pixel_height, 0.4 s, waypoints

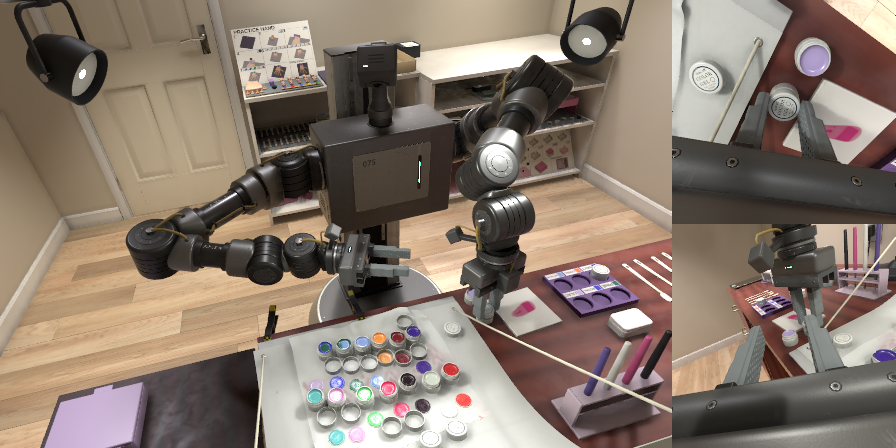R 91 526 617, 98 -1 -20, -20 2 -98, 42. L 241 596 550, 0 100 -1, 87 0 49, 30. Base. Camera 623, -5 57 82, 100 8 0

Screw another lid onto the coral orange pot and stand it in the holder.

R403261096500500500500 L486308023500604500471 B500500500
